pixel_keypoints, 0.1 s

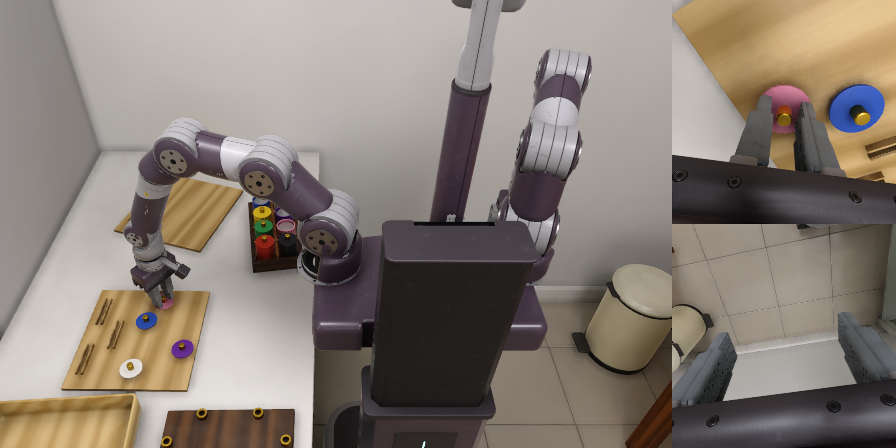R 446 21 1421, -1 75 67, -100 0 -1, 94. L -421 179 1353, -1 75 66, -59 53 -61, 24. Base. Camera 1072, 1 -74 -67

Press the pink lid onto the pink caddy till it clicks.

R683456500 L316556499324612505330605494 B500500500
